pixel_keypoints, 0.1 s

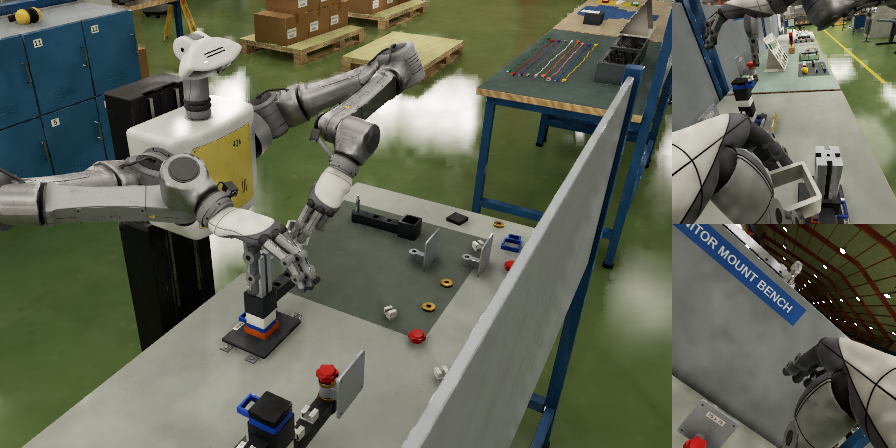R -88 95 1030, 34 92 20, 78 -16 -61, 104, tips 9 -10 133, 25 112 135, 6 113 135, -11 113 131. L -76 9 1360, -47 73 49, 14 -49 86, 45, tips 13 -19 134, 25 -80 135, 7 -80 135, -11 -46 60. Base. Camera 940, 1 -87 -50

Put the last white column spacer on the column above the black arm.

R419485500419591500474580500t500500500i500500500m500500500r500500500 L467452477447503480437520490t501478495i499510498m499511497r500500500 B500500500
